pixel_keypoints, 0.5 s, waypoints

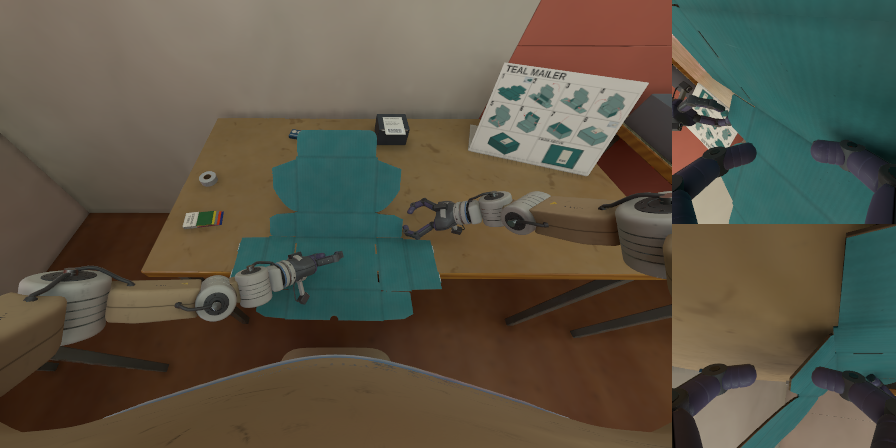R 209 -13 729, -71 9 69, -37 79 -48, 43, tips 0 -30 130, 0 30 131. L -13 83 667, 67 -19 72, -70 16 69, 43, tips 0 30 130, 0 -30 131. Base. Head 0 55. Camera 632, 0 -57 -82

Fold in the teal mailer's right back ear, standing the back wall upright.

R609494507571492502570517520t500501501i500500500 L461566511486546512504544503t500507502i500499501 B500500500
